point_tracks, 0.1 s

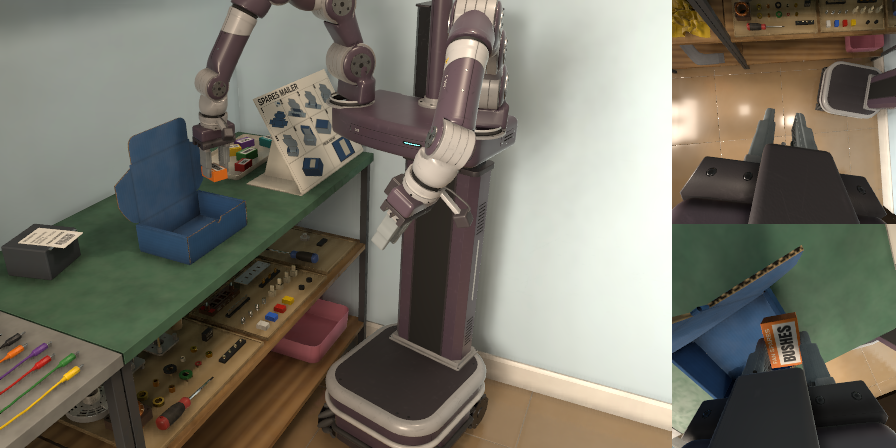R -306 -139 1605, -6 85 52, 74 -31 60, 39. L 90 23 1126, -39 66 64, 64 -31 71, 25. Base. Camera 731, 0 -90 -44
0: (212.7, 124.3, 1.542)
1: (204.5, 171.4, 1.587)
2: (224.3, 165.3, 1.623)
10: (417.5, 189.5, 1.049)
11: (392.5, 232.1, 1.142)
12: (377.9, 240.2, 1.110)
base: (0.000, 0.000, 0.000)

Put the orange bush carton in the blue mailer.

0: (195.3, 133.8, 1.498)
1: (189.4, 182.1, 1.542)
2: (204.6, 176.3, 1.575)
10: (417.5, 189.6, 1.049)
11: (392.4, 232.2, 1.142)
12: (377.9, 240.2, 1.110)
base: (0.000, 0.000, 0.001)
